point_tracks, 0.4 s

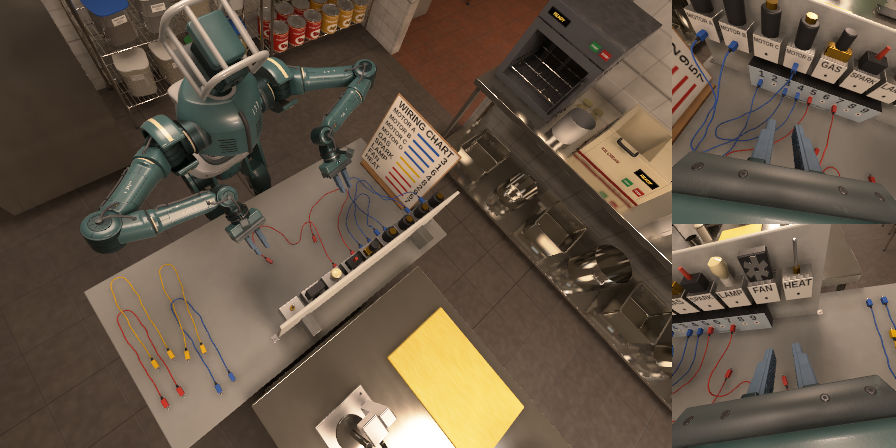R -239 77 1047, 40 77 50, -67 62 -41, 24. L 35 -137 1204, 39 77 50, -67 61 -41, 24. Base. Camera 1267, 19 -39 -90
0: (240.4, 217.9, 0.987)
1: (265.9, 242.6, 1.056)
2: (255.4, 251.4, 1.038)
10: (331.6, 157.6, 1.144)
11: (340.6, 189.3, 1.195)
12: (348.5, 182.5, 1.213)
base: (0.000, 0.000, 0.000)

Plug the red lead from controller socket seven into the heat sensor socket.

0: (241.3, 223.5, 1.025)
1: (265.9, 246.9, 1.094)
2: (255.7, 255.5, 1.076)
10: (329.6, 164.4, 1.182)
11: (338.4, 194.8, 1.233)
12: (346.1, 188.2, 1.251)
